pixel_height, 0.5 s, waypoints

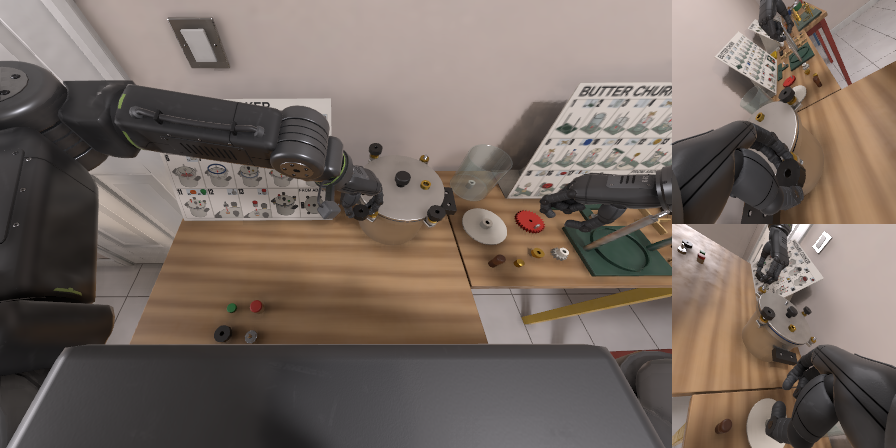R 393 336 216, 0 100 0, -76 0 65, 8, tips 15 25 91, 14 54 92, 5 36 62, -8 33 55, -18 33 50. L 48 365 259, -1 100 -1, -92 -1 -38, 25, tips 12 -21 104, 20 -59 105, 5 -59 104, -9 -36 47, -18 -35 42. Base. Head 0 58. Camera 538, 0 85 53, 100 0 0

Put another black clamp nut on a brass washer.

R556220202500500500501t500500500i500500500m500500500r500500499l499500499 L374201181501497499485t501489497i499507499m500505499r500500500l500500500 B500500500
